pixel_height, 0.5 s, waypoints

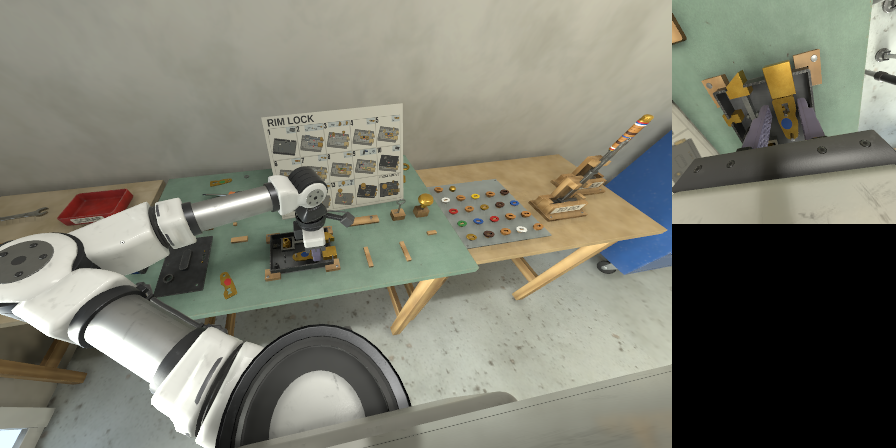R -55 516 342, 1 100 0, 16 0 -99, 37. Base. Head -10 50. Camera 550, 0 77 64, 100 0 0

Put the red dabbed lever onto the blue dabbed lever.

R286253069500542501508 B500499500 E500500
